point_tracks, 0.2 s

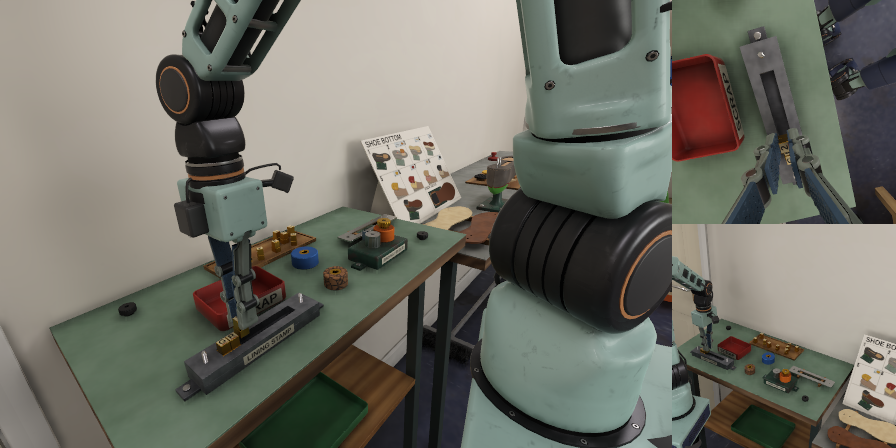R -130 117 465, 5 93 36, 75 21 -63, 12. Base. Camera 343, -5 -93 -36
0: (225.7, 227.3, 0.421)
1: (233.8, 304.1, 0.475)
2: (247.2, 312.7, 0.455)
base: (0.000, 0.000, 0.000)

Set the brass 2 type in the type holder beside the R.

0: (226.5, 231.0, 0.423)
1: (236.7, 308.7, 0.473)
2: (245.2, 314.2, 0.460)
